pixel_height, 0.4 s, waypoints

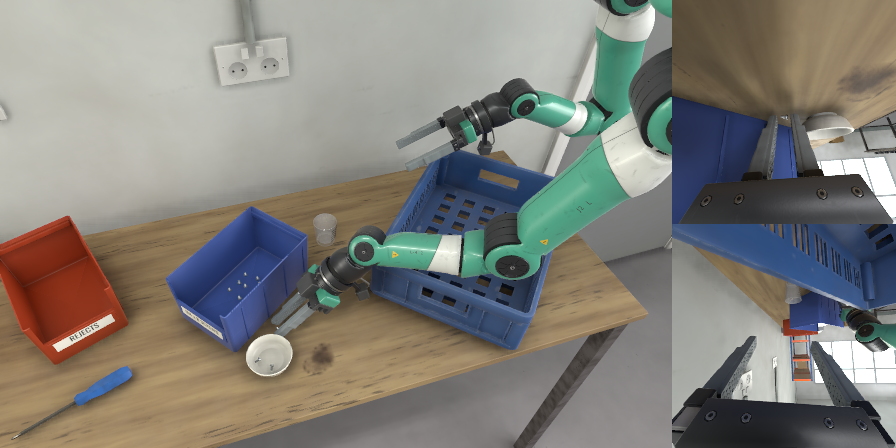R 146 627 813, -88 44 -16, 11 -13 -99, 80. L -111 810 515, -68 70 -21, 30 0 -95, 19. Base. Camera 825, 0 72 70, 100 0 0

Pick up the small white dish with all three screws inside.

R406153198 L278325015500500500481 B500500500
